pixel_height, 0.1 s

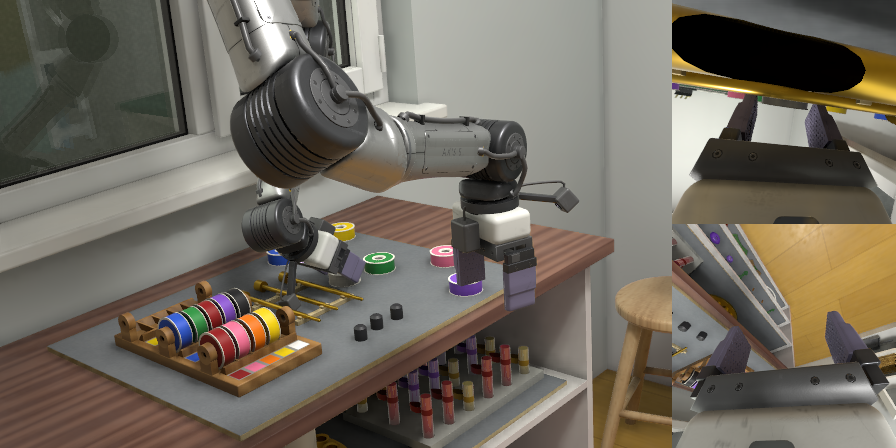R 150 481 1165, 0 100 -1, 44 -1 -90, 94. L -50 589 1569, 54 64 55, -71 0 70, 60. Camera 628, -3 31 95, 100 10 0

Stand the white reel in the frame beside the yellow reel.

R493284147 L339268033500500500500
